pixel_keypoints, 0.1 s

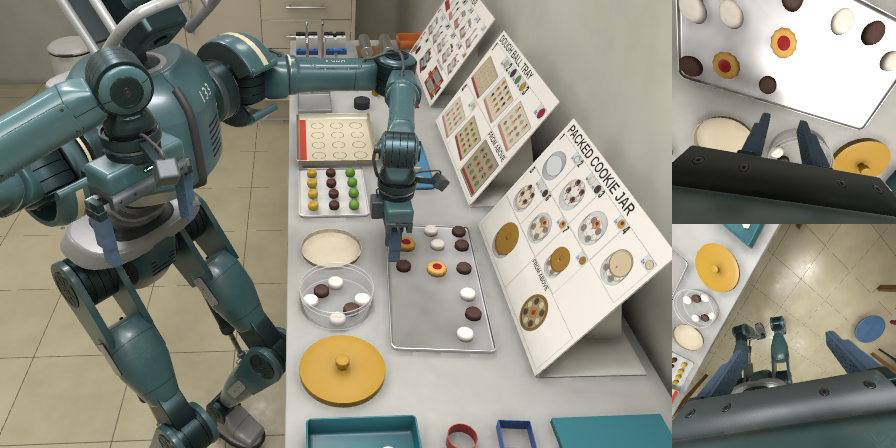R -239 11 795, -1 80 60, -60 48 -64, 110. L 107 45 1166, -1 82 57, 6 57 -82, 38. Base. Camera 821, 1 -80 -60

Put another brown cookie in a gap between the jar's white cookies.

R299391500 L567456519562547520563520519 B500500500
